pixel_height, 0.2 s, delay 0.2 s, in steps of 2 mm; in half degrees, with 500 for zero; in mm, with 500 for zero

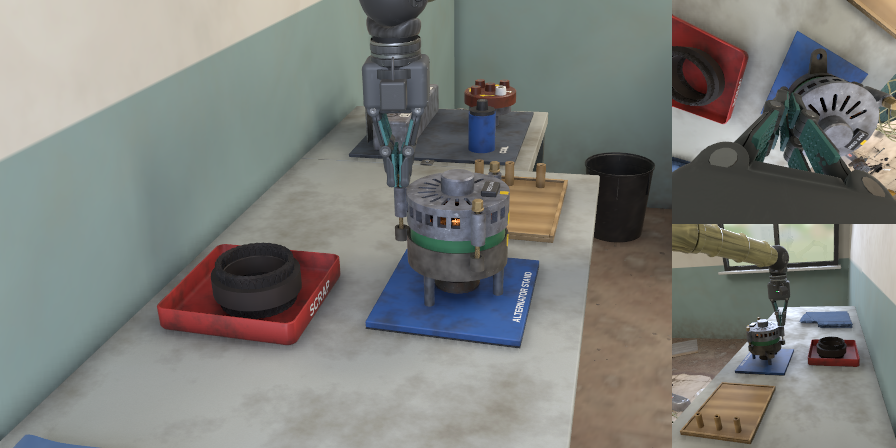R 60 373 986, 0 100 0, 99 0 -17, 3. Camera 1318, -3 41 91, 100 6 0

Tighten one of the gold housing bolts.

R399168472501487500514
